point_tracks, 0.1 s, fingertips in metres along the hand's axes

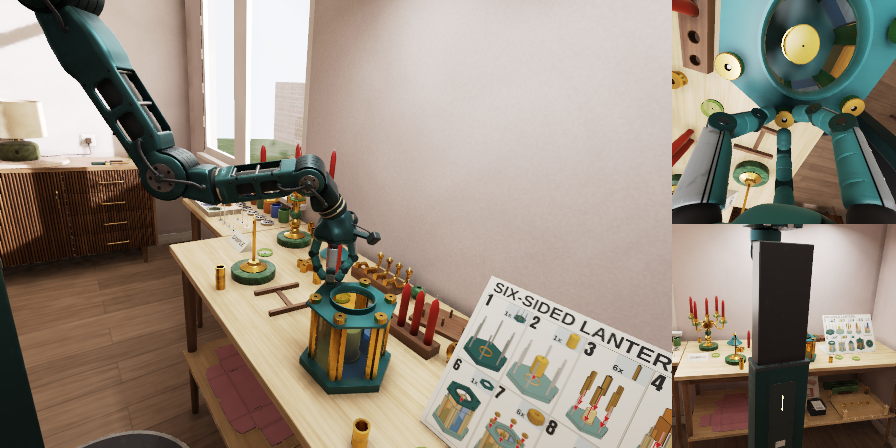R -11 119 784, -10 94 32, -89 7 -46, 23, tips 0 -19 152, 17 10 153, -17 10 152. Base. Camera 544, 9 -94 -33
0: (335.1, 225.7, 0.745)
1: (338.3, 274.7, 0.793)
2: (321.3, 277.3, 0.774)
3 thumb: (0.000, -0.019, 0.152)
4 index: (0.017, 0.010, 0.153)
5 middle: (-0.017, 0.010, 0.152)
base: (0.000, 0.000, 0.000)

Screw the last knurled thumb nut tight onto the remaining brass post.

0: (335.0, 224.5, 0.744)
1: (336.3, 271.8, 0.800)
2: (323.3, 278.3, 0.765)
3 thumb: (0.000, -0.022, 0.152)
4 index: (0.018, 0.010, 0.152)
5 middle: (-0.020, 0.011, 0.151)
